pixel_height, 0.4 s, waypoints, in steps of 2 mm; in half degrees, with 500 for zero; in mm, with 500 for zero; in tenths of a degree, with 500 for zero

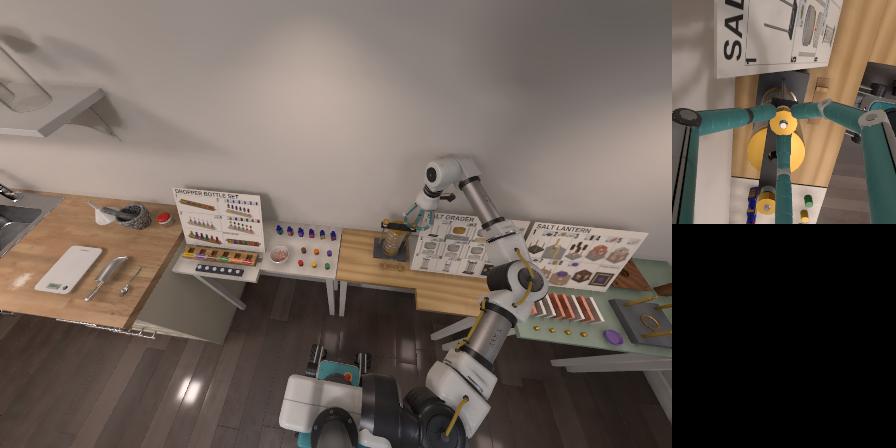R 325 773 525, 0 100 0, -48 0 -88, 20, tips 0 -15 198, 13 7 198, -17 10 199. Base. Camera 1874, 0 82 57, 100 1 0

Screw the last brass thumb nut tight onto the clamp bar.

R414224551500508500485t500513496i477501492m523476487 B500500500
